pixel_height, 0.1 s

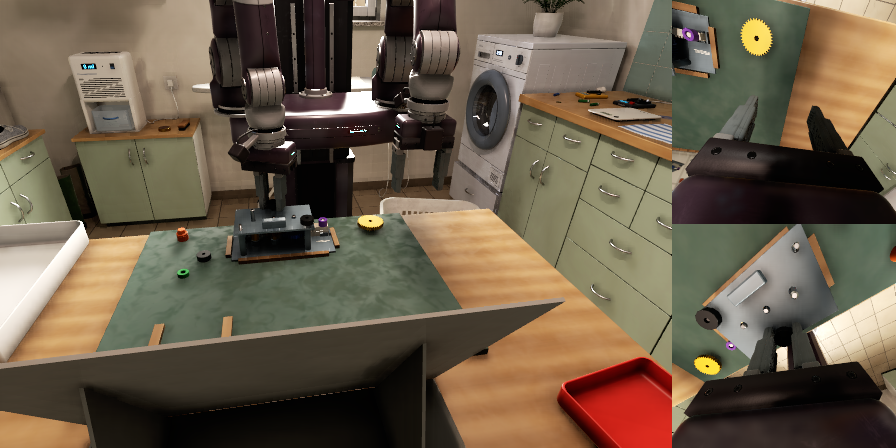R -125 356 715, 0 100 0, -97 0 24, 25. L 154 297 681, -2 100 0, 99 2 16, 70. Base. Camera 444, 0 49 87, 100 -1 0

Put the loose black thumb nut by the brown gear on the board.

R272201089500459500494 L416182147 B500500500
